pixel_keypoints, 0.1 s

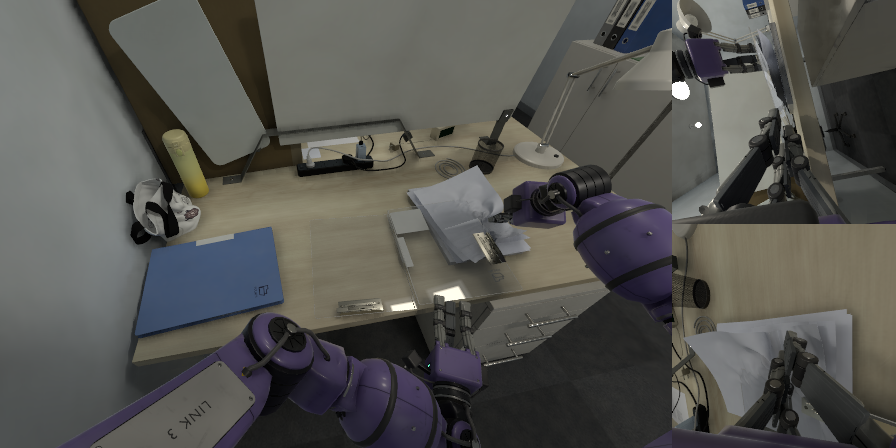R 444 -11 743, 7 21 97, -11 97 -21, 0. L 252 183 621, 27 -69 67, -1 69 72, 0. Camera 599, 0 -69 -72

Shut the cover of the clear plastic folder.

R695474501 L613707499612626500614619500
